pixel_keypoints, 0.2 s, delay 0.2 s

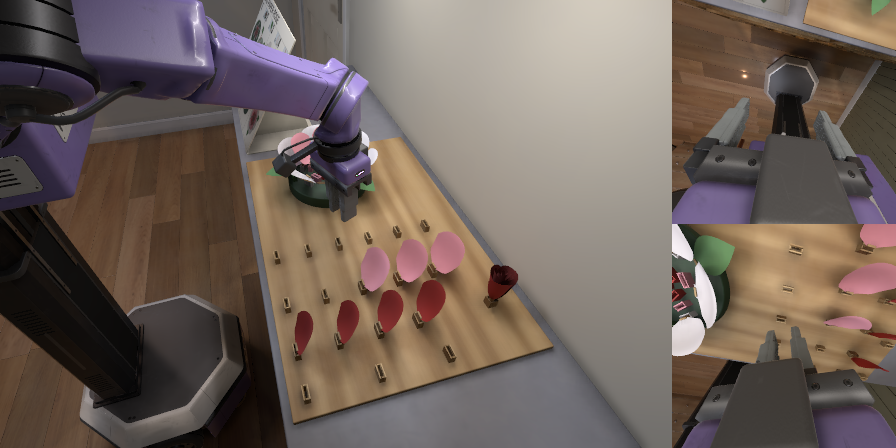R 12 -28 651, 6 67 74, 62 56 -56, 21. L -356 -315 744, 1 71 71, 30 67 -68, 94. Base. Camera 557, -1 -71 -71

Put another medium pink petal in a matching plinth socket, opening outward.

R509480441509544451517572441 L296158500319278500321245500 B500500500
